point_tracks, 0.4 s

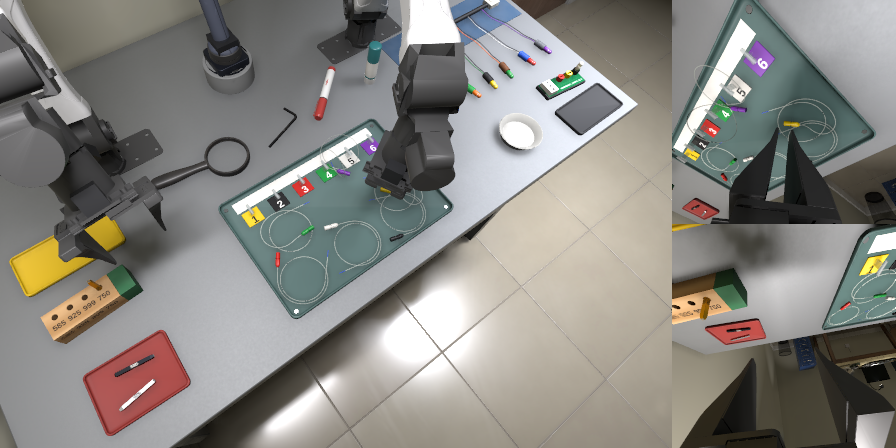R -278 23 591, 39 76 53, 76 -58 28, 75. L 96 -99 755, -20 44 87, 91 42 -1, 15. Camera 700, 6 -41 -91
0: (73.5, 167.9, 0.528)
1: (103.6, 260.0, 0.578)
2: (164.7, 219.3, 0.604)
10: (413.8, 123.7, 0.650)
11: (398.2, 171.5, 0.755)
12: (380.4, 163.2, 0.755)

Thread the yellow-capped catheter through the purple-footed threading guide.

10: (407.5, 122.0, 0.654)
11: (399.1, 165.9, 0.763)
12: (380.1, 167.0, 0.757)
